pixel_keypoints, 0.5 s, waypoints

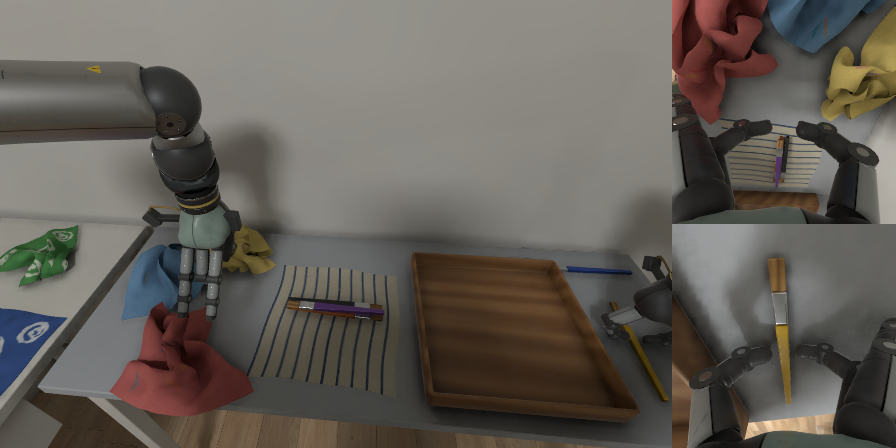R 537 210 591, 2 76 65, 98 11 -15, 23, tips 0 -21 128, 23 102 130, 0 19 130, -23 100 132. L -204 79 588, -1 76 65, 10 -65 75, 24, tips 0 22 129, 23 -101 131, 0 -20 130, -23 -102 129. Base. Camera 551, 0 -76 -65

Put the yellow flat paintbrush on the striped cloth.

R836612503779670503808676502t500500500i500500500m500501500r500504496 L369488500391549503381580496t500500500i500498498m500500500r500500500 B500500500
